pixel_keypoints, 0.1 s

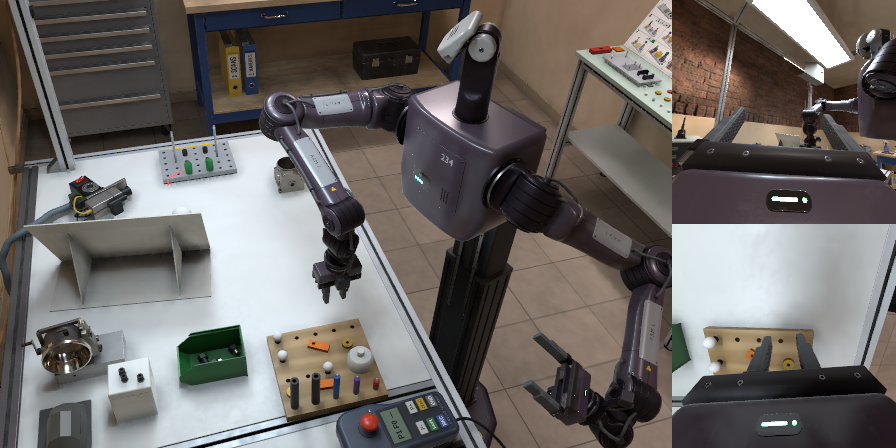R -4 180 1582, -7 70 71, 92 -22 31, 35. L 380 262 1193, -74 -65 -16, 38 -60 71, 110. Base. Camera 1282, 3 -76 -65

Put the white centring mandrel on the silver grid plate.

R499559501485609501505601501 L738759500700666500690742500 B500500500
